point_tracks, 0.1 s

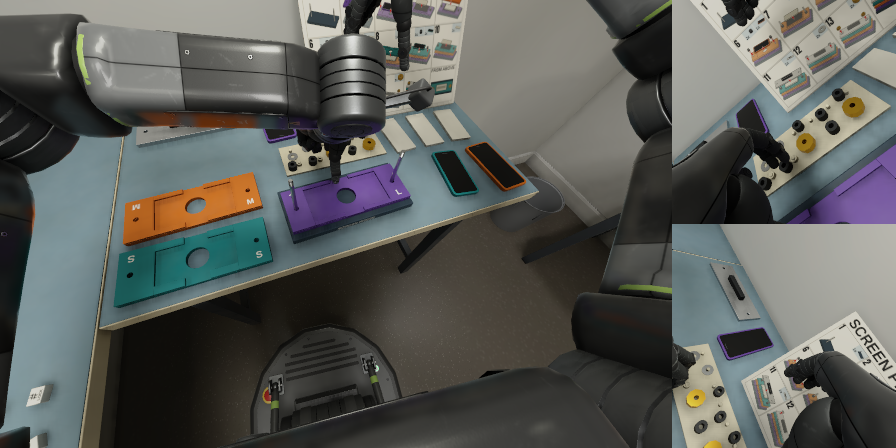R 70 -307 399, -5 48 87, -82 -52 24, 96, tips 15 -12 123, 21 106 124, 4 106 125, -13 107 122, -28 104 102. L -14 -125 441, -5 49 87, 30 84 -45, 71, tips 15 -4 125, 24 -88 125, 6 -91 125, -10 -40 66, -21 -39 59. Base. Camera 399, 4 -48 -88
0: (393.0, -55.2, 0.294)
1: (403.3, 61.8, 0.385)
2: (347.3, 39.9, 0.413)
3: (0.015, -0.012, 0.123)
4: (0.021, 0.106, 0.124)
5: (0.004, 0.106, 0.125)
6: (-0.013, 0.107, 0.122)
7: (-0.028, 0.104, 0.102)
10: (330.2, 100.6, 0.336)
11: (335.1, 176.5, 0.420)
12: (321.6, 143.6, 0.461)
13: (0.015, -0.004, 0.125)
14: (0.024, -0.088, 0.125)
15: (0.006, -0.091, 0.125)
16: (-0.010, -0.040, 0.066)
17: (-0.021, -0.039, 0.059)
base: (0.000, 0.000, 0.000)

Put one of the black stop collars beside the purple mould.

0: (393.3, -55.6, 0.294)
1: (403.6, 61.7, 0.385)
2: (347.5, 39.7, 0.413)
10: (312.4, 93.7, 0.368)
11: (319.0, 162.9, 0.455)
12: (310.8, 138.1, 0.489)
13: (0.015, -0.010, 0.125)
14: (0.024, -0.076, 0.125)
15: (0.006, -0.079, 0.125)
